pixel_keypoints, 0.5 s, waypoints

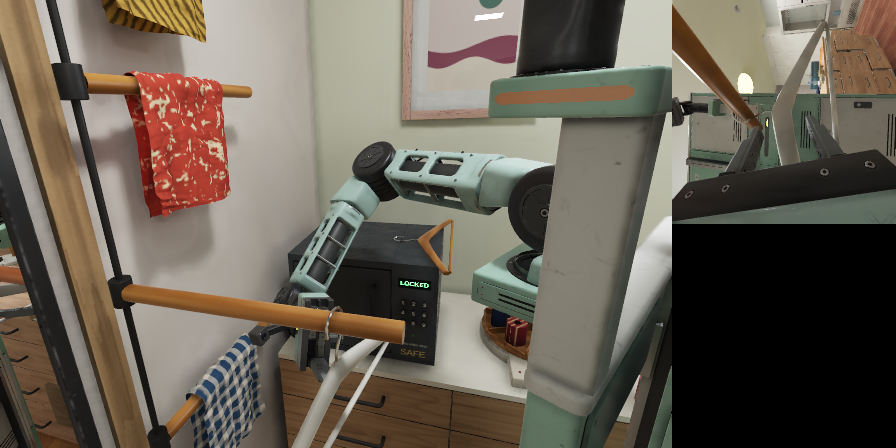R -5 179 488, 32 9 -94, -8 99 7, 60. Camera 388, -4 -95 -30

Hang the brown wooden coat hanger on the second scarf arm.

R481607594486630597486697630
